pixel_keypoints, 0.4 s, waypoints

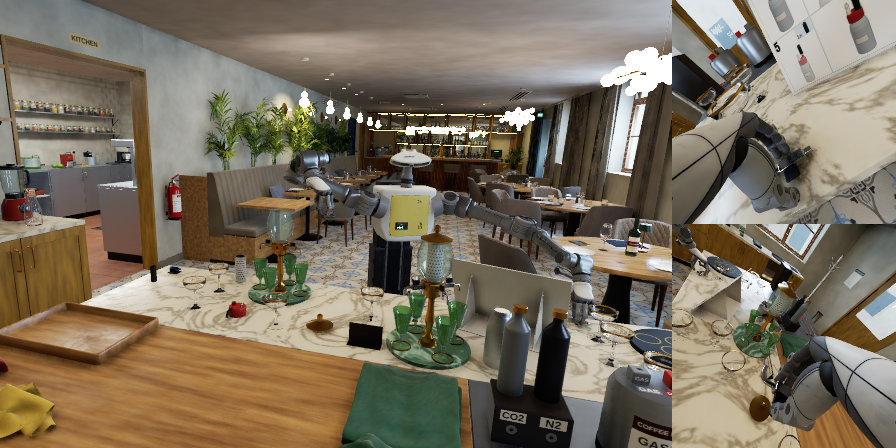R -50 -41 1592, -4 98 21, 62 18 -76, 26, tips 15 27 134, 26 69 136, 8 71 135, -11 47 60. L 990 387 1641, -3 98 21, 26 -19 95, 51, tips 13 -17 134, 25 -85 135, 7 -85 135, -11 -43 71. Base. Camera 702, 3 -98 -21

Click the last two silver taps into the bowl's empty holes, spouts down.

R487438500484482496489485504t500528491i498485495m499488495r500500500 L742598500735635497739644504t501495500i500505500m500505500r500500500 B500500500
